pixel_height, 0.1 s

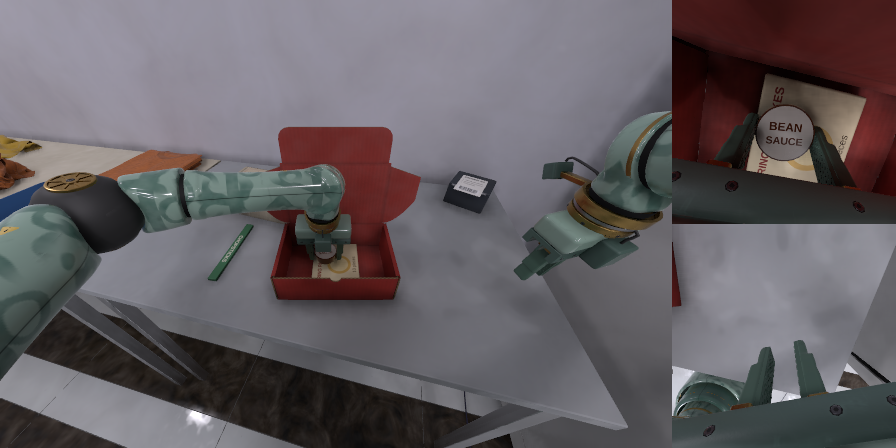R 320 291 231, 0 99 14, 97 -3 26, 23. L -25 406 367, 0 98 17, 100 0 0, 54. Base. Head 0 40. Camera 442, 0 65 76, 100 0 0

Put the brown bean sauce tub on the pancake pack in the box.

R532268151 L325253037500500500512 B500500500
